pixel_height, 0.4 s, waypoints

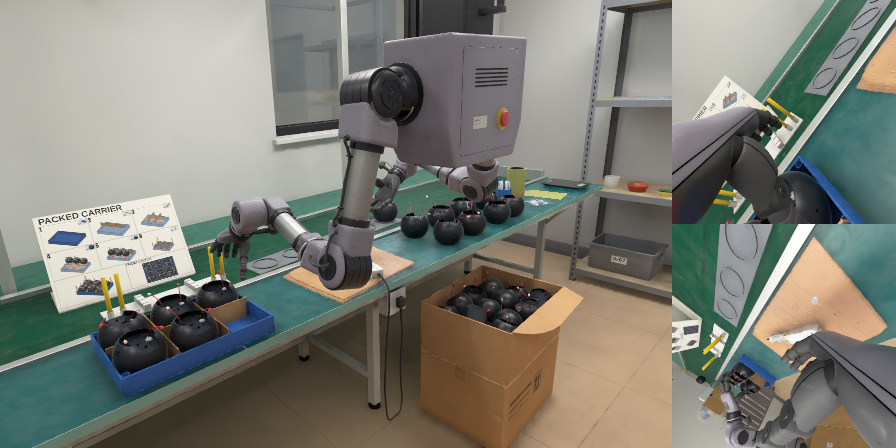R 89 357 1510, -70 -18 -69, -14 98 -12, 88, tips 15 -5 124, 25 98 125, 5 98 126, -15 98 122, -38 95 107. L -304 473 1167, -21 98 1, 43 11 -89, 96, tips 15 24 117, 27 -119 117, 5 -119 118, -17 -119 114, -42 -111 97. Base. Camera 605, -1 29 96, 100 4 0

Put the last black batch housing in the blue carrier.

R365192247500500500501t500500500i500500500m500500500r500500500l500501499 L250252137500554499500t500502500i500500500m500499499r500500500l499497497 B500500500
